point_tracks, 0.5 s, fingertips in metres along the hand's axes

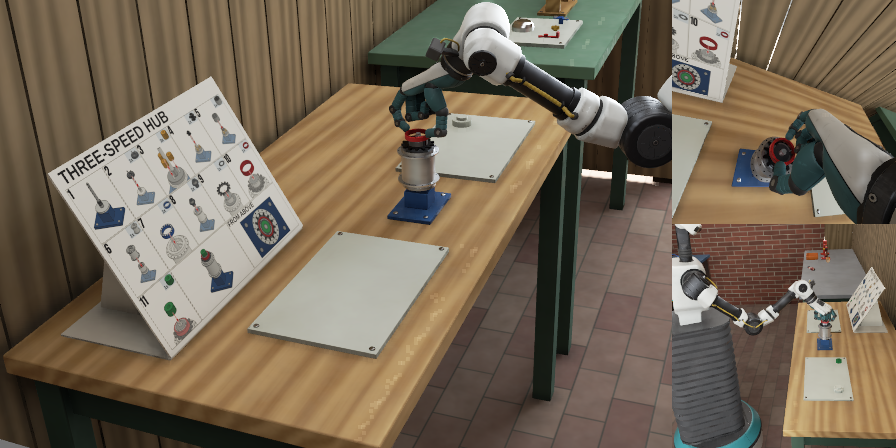R 140 -151 1614, -7 94 33, -72 -27 64, 23, tips 16 20 107, 17 72 108, 6 44 65, -10 42 58, -22 41 52. Base. Camera 735, -6 -89 -45
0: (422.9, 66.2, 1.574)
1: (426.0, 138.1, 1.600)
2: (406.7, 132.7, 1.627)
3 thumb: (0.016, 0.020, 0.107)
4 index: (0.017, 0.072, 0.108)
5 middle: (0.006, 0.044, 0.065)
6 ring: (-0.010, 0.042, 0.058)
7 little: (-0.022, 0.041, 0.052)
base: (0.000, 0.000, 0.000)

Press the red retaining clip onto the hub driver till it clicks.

0: (423.4, 66.2, 1.576)
1: (422.6, 137.1, 1.606)
2: (410.2, 133.6, 1.624)
3 thumb: (0.016, 0.025, 0.106)
4 index: (0.018, 0.068, 0.107)
5 middle: (0.006, 0.045, 0.065)
6 ring: (-0.010, 0.041, 0.059)
7 little: (-0.021, 0.041, 0.053)
